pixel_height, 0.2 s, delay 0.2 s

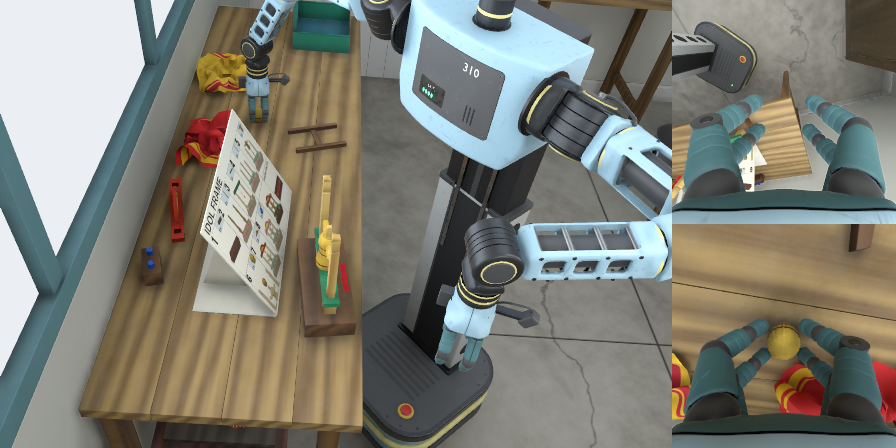R -154 1070 1492, 0 100 0, 15 0 -99, 30, tips 19 -23 131, 19 23 131, -19 23 131, -19 -23 131. L 242 790 527, 0 100 2, -31 2 -95, 43, tips 19 30 131, 19 -30 131, -19 -30 131, -19 30 131. Base. Camera 1098, 5 71 70, 100 -7 0

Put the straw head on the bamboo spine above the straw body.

R257113027500500500490t500506500i500494500m500493500r500505500 L455344309500500500501i500500500m500499500r500500500 B500500500
